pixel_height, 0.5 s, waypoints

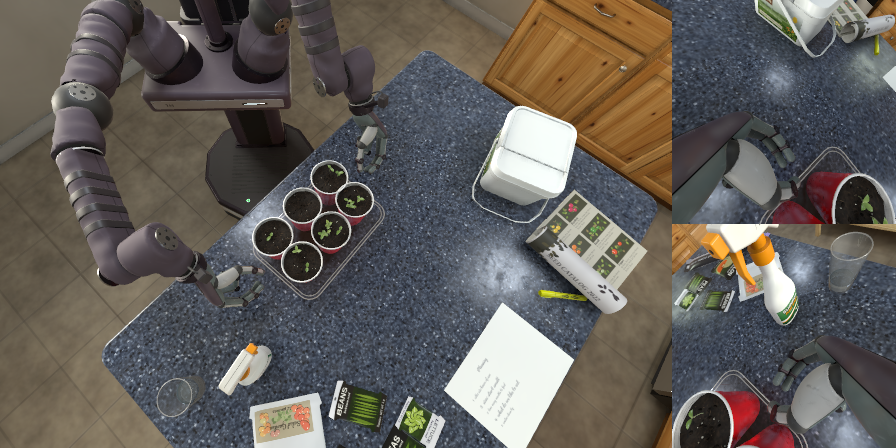R -154 740 113, 73 61 30, -19 61 -77, 21, tips 15 24 140, 23 59 140, 6 60 140, -9 32 70, -23 32 63. L 110 739 418, -20 61 -77, -73 -61 -30, 20, tips 15 -24 139, 23 -59 140, 6 -59 140, -9 -32 70, -22 -31 63. Camera 834, 4 94 33, 100 -4 0

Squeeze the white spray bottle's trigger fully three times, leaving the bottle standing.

R235268109503506500547t500476500i500526500m500524500r500500500l500500500 L371166135500512484554t500532500i500468501m500470501r500500500l500499499
